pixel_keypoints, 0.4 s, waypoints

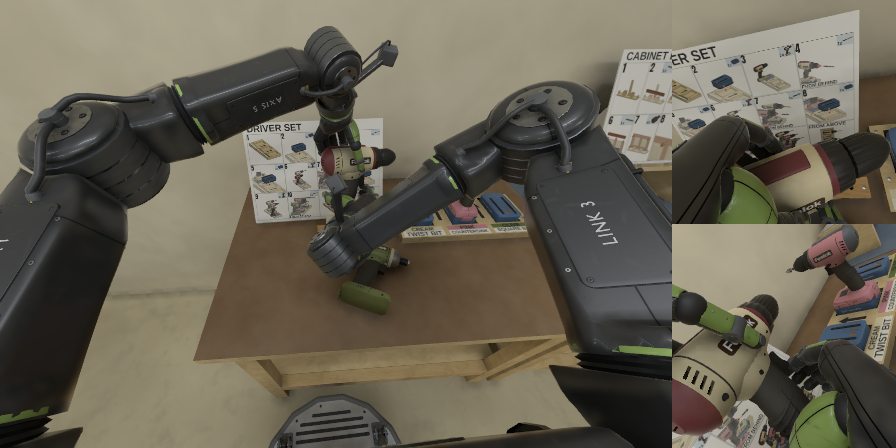R 22 -76 548, -36 -44 82, 93 -19 30, 78, tips 15 0 124, 21 93 125, 4 94 125, -12 93 122, -27 95 107. L 39 -139 518, 38 70 60, 40 46 -79, 45, tips 15 -15 124, 21 -76 125, 4 -74 125, -12 -71 121, -27 -73 109. Base. Camera 539, 0 -70 -72

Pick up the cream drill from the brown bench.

R547500395496470410539458419t500500500i500500500m500500500r500500500l500500501 L496324494521409505511401484t504453483i499527493m501514496r501506498l500501500 B500500500
